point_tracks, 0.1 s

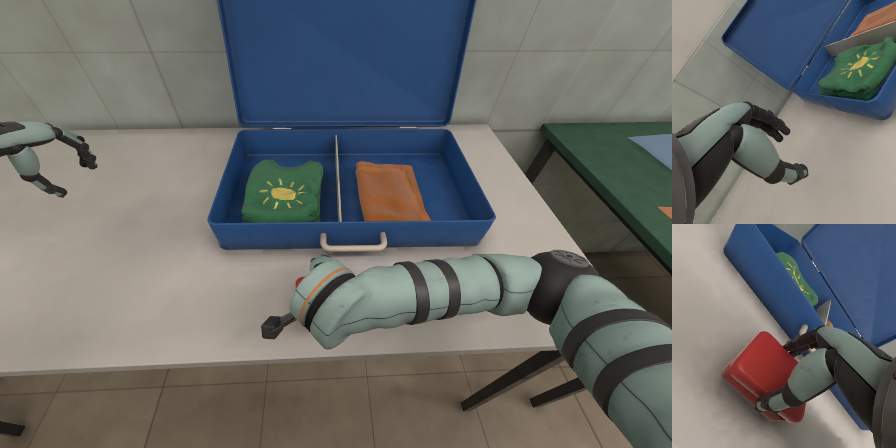R -21 120 512, 3 62 78, -11 -78 62, 68, tips 12 1 105, 18 83 106, 4 82 106. L -394 -72 443, 1 53 85, -29 82 -50, 44, tips 12 -11 104, 18 -67 105, 3 -68 105. Base. Head -3 36. Camera 508, 1 -66 -75
0: (317.7, 254.8, 0.418)
1: (325.3, 316.4, 0.485)
2: (320.9, 269.6, 0.540)
3: (0.012, 0.001, 0.105)
4: (0.018, 0.083, 0.106)
5: (0.004, 0.082, 0.106)
10: (-6.7, 105.7, 0.341)
11: (56.4, 191.0, 0.427)
12: (87.8, 159.7, 0.459)
13: (0.012, -0.011, 0.104)
14: (0.018, -0.067, 0.105)
15: (0.003, -0.068, 0.105)
base: (0.000, 0.000, 0.000)
head: (-0.052, 0.627)

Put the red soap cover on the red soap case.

0: (317.9, 256.5, 0.422)
1: (325.0, 313.1, 0.493)
2: (321.4, 274.6, 0.538)
3: (0.013, 0.016, 0.105)
4: (0.018, 0.073, 0.108)
5: (0.004, 0.077, 0.106)
10: (-6.5, 105.8, 0.341)
11: (56.5, 191.0, 0.427)
12: (87.9, 159.6, 0.459)
